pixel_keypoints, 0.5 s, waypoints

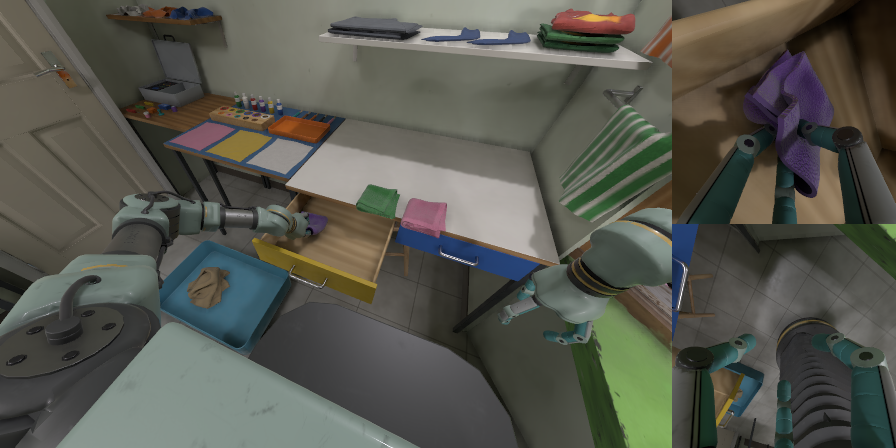R 384 185 452, 0 66 75, -38 69 -61, 72, tips 0 -44 146, 38 22 147, -38 22 147. L -119 20 877, 23 12 96, 31 -95 5, 4, tips 0 21 146, 5 -1 149, -5 -1 149. Base. Head 22 48. Camera 1321, 0 -67 -75

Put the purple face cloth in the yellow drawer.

R735596499685603503691672496t500500500i501500500m499501499 L456502501471500501467515500t500481490i471515476m530515476 B500500500 E499500
